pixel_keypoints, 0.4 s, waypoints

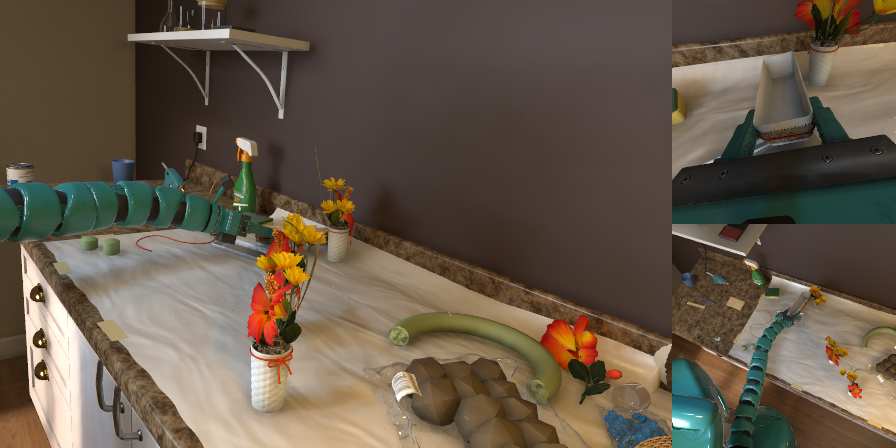R -156 19 1177, 80 24 54, 54 8 -84, 61. Camera 380, 9 -96 -25

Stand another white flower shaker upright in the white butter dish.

R386492499429509494441514502
